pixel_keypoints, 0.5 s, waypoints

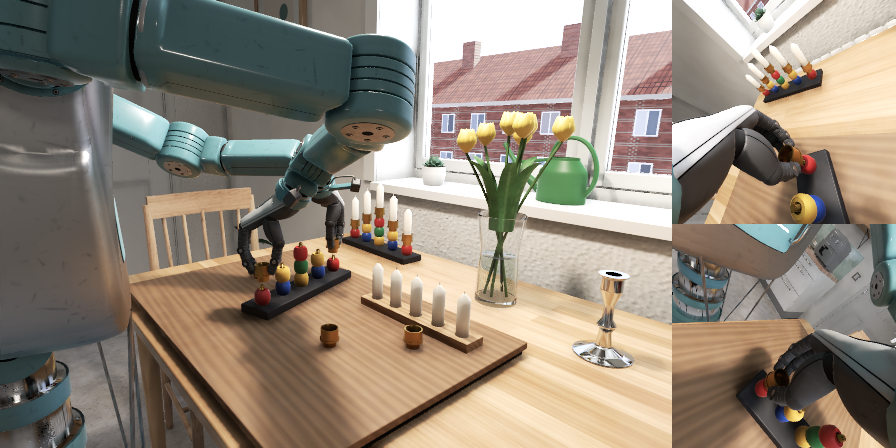R -135 78 799, 1 97 22, -92 -8 39, 22, tips 15 27 124, 24 64 125, 7 65 125. L -7 38 994, 0 97 23, -21 22 -95, 22, tips 15 -28 124, 24 -64 126, 7 -65 125. Base. Camera 374, 0 -97 -23

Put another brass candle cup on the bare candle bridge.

R423469511432565515419563507t500504499i499497500m499496499 L496445500495525506497521493t500498499i499503499m500502499 B500500500
